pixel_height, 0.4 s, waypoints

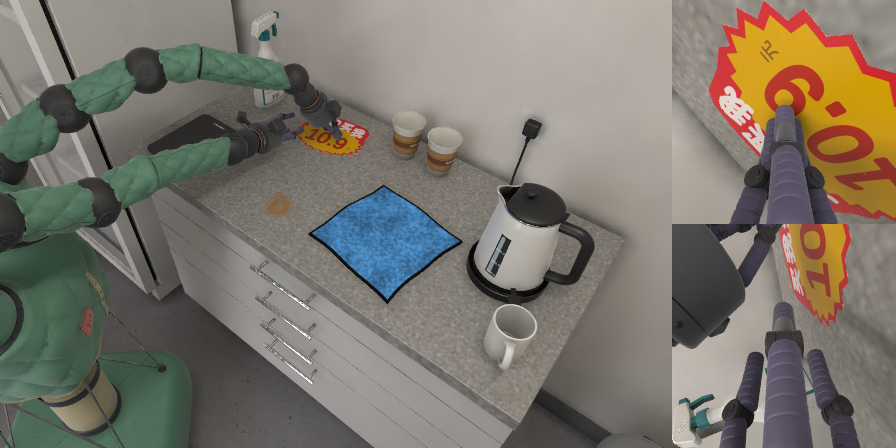R -107 843 1156, 54 29 79, 14 89 -42, 43. L 19 889 1178, 46 86 21, -63 49 -60, 2. Camera 906, 1 73 68, 100 -2 0

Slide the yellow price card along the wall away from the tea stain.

R290127063497497503500 L336131028500500500499
